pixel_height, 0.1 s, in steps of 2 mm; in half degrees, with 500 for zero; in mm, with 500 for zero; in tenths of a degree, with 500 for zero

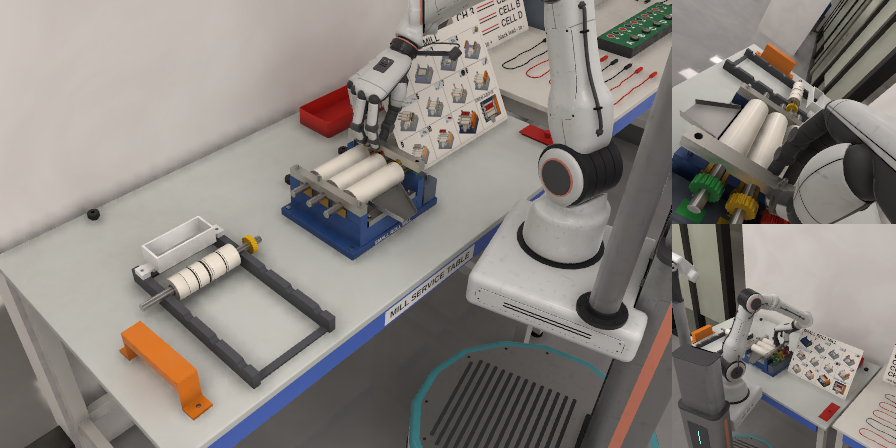R 92 816 1324, -7 99 -12, -72 -13 -68, 14, tips 22 48 176, 34 83 178, 8 84 178, -15 61 79, -31 59 72. Base. Camera 1762, 0 63 78, 100 0 0

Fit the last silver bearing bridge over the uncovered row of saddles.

R376140469500500500486t502516495i498492497m500494498r500501500l501500500 B500500500
